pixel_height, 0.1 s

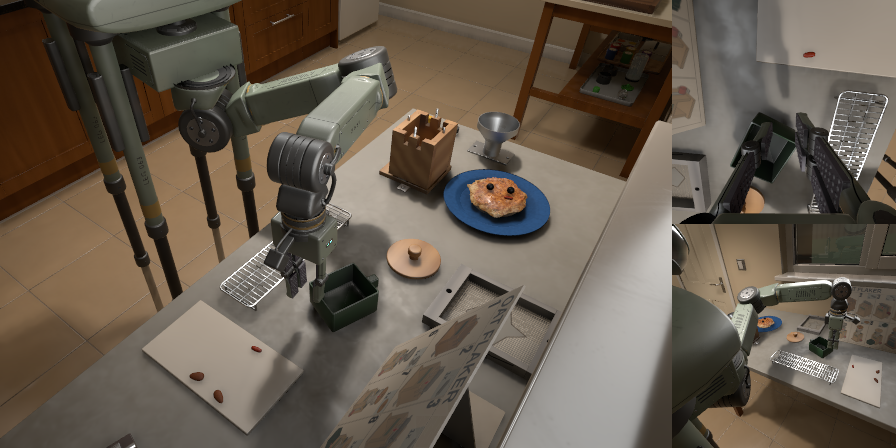R -41 618 529, 0 100 0, -86 0 50, 29. Base. Camera 711, 1 67 74, 100 -1 0

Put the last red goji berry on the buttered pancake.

R278301093500502501500
